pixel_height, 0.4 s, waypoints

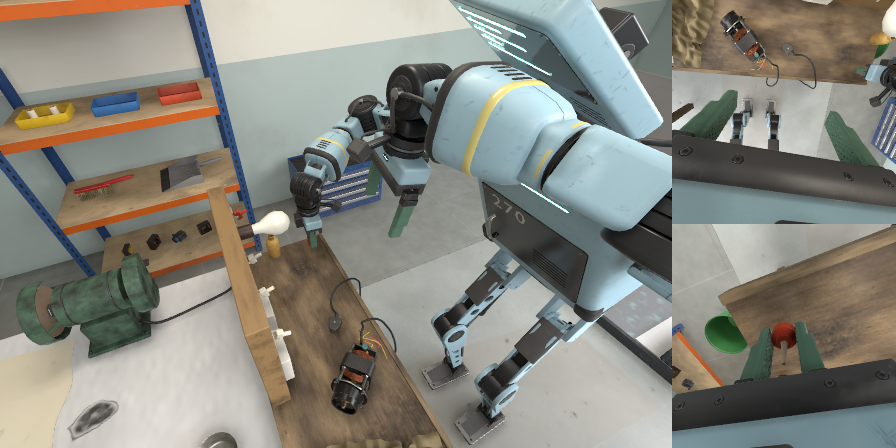R -99 728 758, -1 100 1, 31 1 -95, 26. L 73 363 456, -18 98 3, -28 -8 95, 102. Camera 780, -2 66 75, 100 3 0

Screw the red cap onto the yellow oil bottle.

R287228106500509500474 L362224337505529541491
